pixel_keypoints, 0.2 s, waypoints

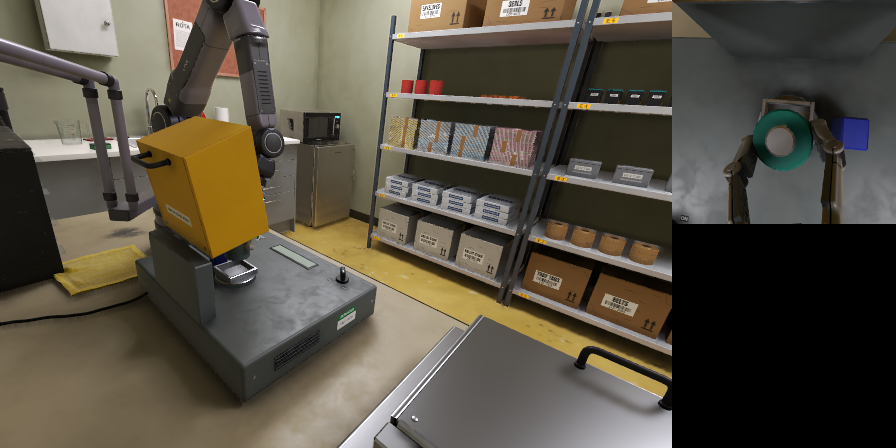R -192 30 648, -25 97 -8, -91 -20 36, 47. Camera 436, 6 -93 -36

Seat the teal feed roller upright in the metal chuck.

R417439494411530499391522490
